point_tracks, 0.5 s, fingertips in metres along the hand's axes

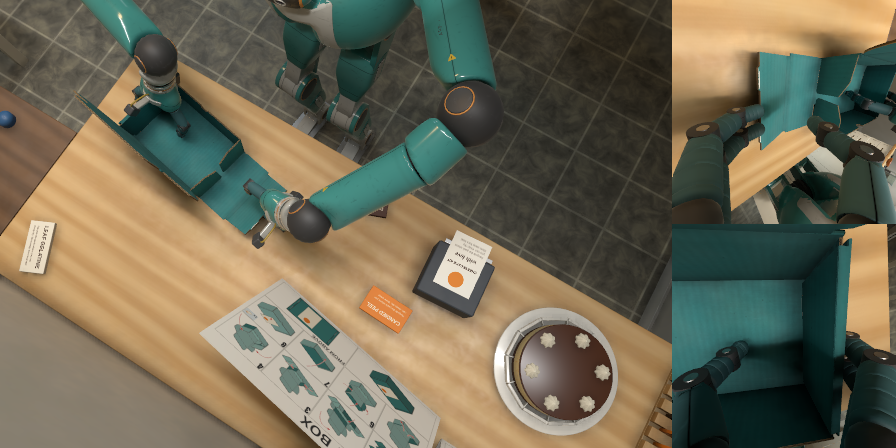R -375 -233 1157, -24 28 93, -74 -67 1, 80, tips 0 -49 146, 12 49 146, -12 49 146. L -148 -44 1070, -45 -17 88, -62 -65 -44, 47, tips 0 35 146, 12 -30 146, -12 -29 146. Base. Camera 1105, -1 -21 -98
0: (159.6, 87.8, 1.046)
1: (180.2, 131.6, 1.157)
2: (146.2, 100.9, 1.158)
3 thumb: (0.000, -0.049, 0.146)
4 index: (0.012, 0.049, 0.146)
5 middle: (-0.012, 0.049, 0.146)
10: (282.9, 209.8, 0.964)
11: (250.0, 189.9, 1.055)
12: (272.6, 212.1, 1.084)
13 thumb: (0.000, 0.035, 0.146)
14 index: (0.012, -0.030, 0.146)
15 middle: (-0.012, -0.029, 0.146)
base: (0.000, 0.000, 0.000)

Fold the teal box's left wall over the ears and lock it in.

0: (163.1, 92.9, 1.059)
1: (184.7, 136.8, 1.172)
2: (145.4, 100.7, 1.169)
3 thumb: (0.000, -0.065, 0.144)
10: (295.8, 217.9, 1.001)
11: (255.8, 194.0, 1.078)
12: (278.8, 217.2, 1.119)
13 thumb: (0.000, 0.037, 0.146)
14 index: (0.012, -0.036, 0.147)
15 middle: (-0.012, -0.035, 0.147)
